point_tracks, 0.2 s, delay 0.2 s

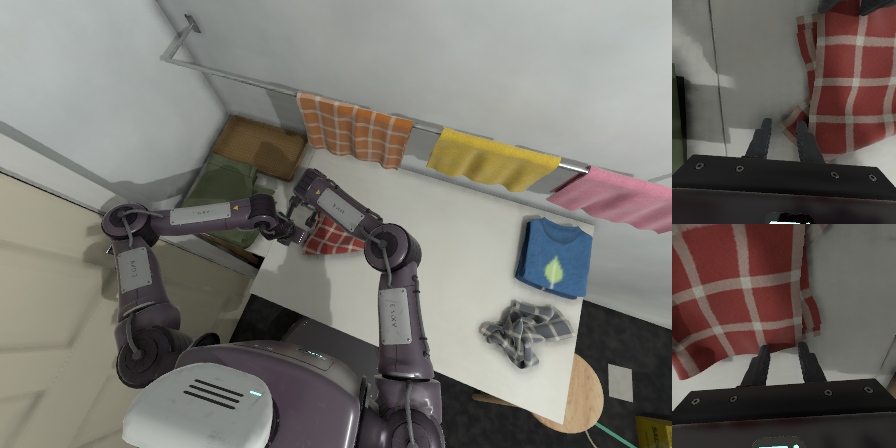R -8 -67 1039, 19 9 98, -90 -38 21, 36. L -125 33 1017, 19 13 97, 88 42 -23, 31. Base. Camera 988, -9 -32 -94
0: (324.8, 197.3, 0.922)
1: (340.0, 206.4, 1.033)
2: (325.4, 200.5, 1.045)
10: (285.4, 228.8, 0.900)
11: (304.4, 236.2, 1.011)
12: (291.6, 229.7, 1.023)
base: (0.000, 0.000, 0.000)

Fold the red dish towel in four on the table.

0: (325.1, 198.6, 0.932)
1: (340.2, 207.5, 1.044)
2: (325.7, 201.6, 1.056)
10: (286.8, 229.8, 0.913)
11: (305.4, 236.9, 1.024)
12: (292.7, 230.5, 1.036)
